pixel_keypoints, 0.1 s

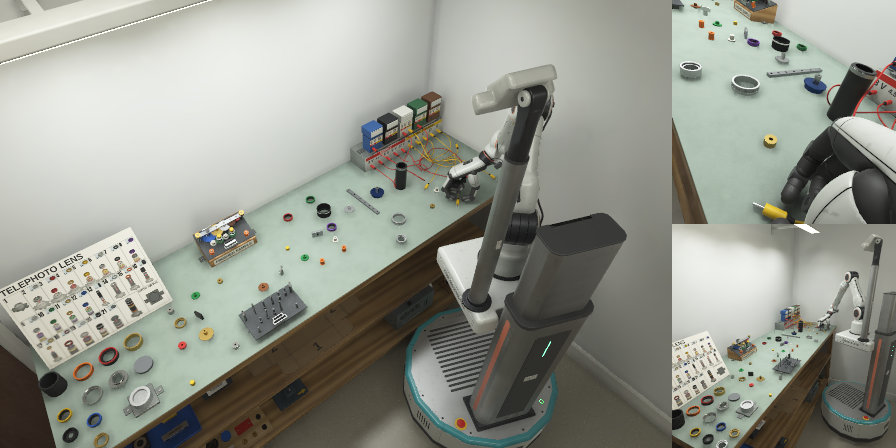R 504 -95 1831, -1 88 48, -96 -14 23, 6, tips 24 46 154, 25 87 156, 9 62 106, -14 57 94, -30 55 85. Base. Camera 2110, -7 -69 -72

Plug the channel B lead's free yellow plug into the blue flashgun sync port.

R625427502621468503618466502t500500500i500500500m500500500r500501500l501500500 B500500500
